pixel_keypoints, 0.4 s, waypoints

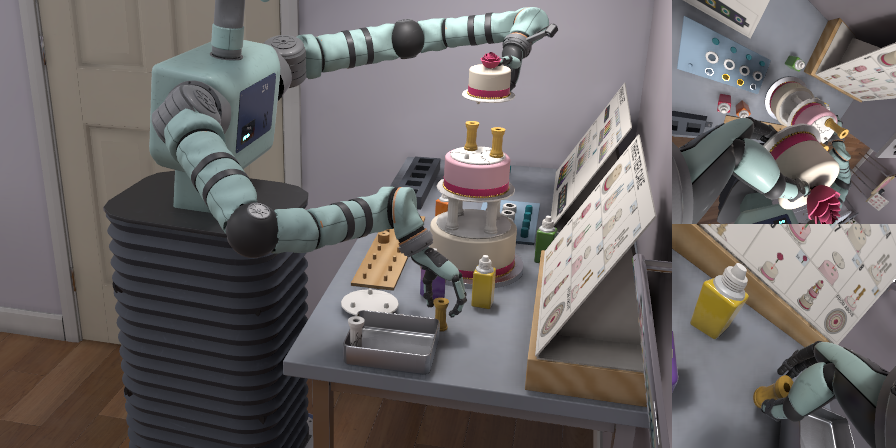R 197 150 1621, 0 92 38, 82 22 -53, 37, tips 13 15 105, 18 64 105, 3 64 106. L 351 -317 1904, -57 27 -78, 3 -94 -35, 54, tips 13 -9 105, 18 -76 106, 4 -75 105. Base. Camera 813, 0 -92 -39

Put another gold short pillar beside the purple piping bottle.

R608529500593612499618623500t500500500i500500500m500500500 L682270500661261502658302499t501473495i499515500m501514498 B500500500
